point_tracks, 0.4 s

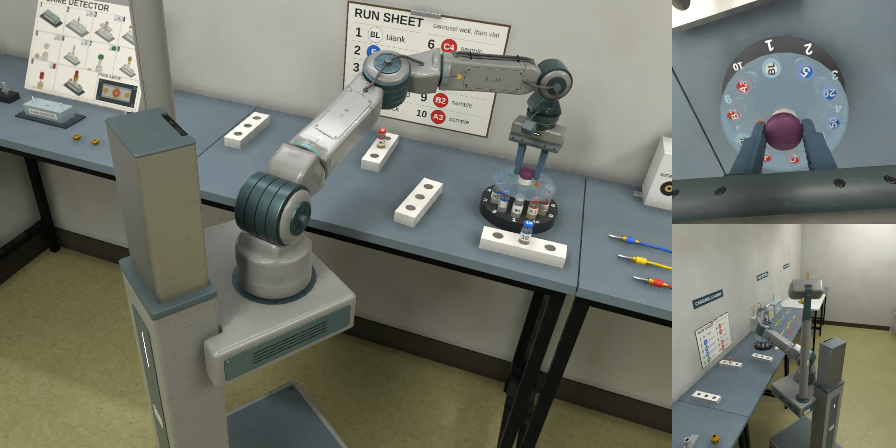R 443 -122 1405, -5 82 57, -86 -32 39, 35. Base. Camera 1651, 5 -82 -57
0: (539.3, 123.0, 1.337)
1: (538.6, 173.8, 1.395)
2: (515.0, 166.9, 1.416)
base: (0.000, 0.000, 0.000)

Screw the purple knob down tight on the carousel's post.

0: (538.8, 122.9, 1.336)
1: (548.2, 176.8, 1.384)
2: (504.7, 163.7, 1.425)
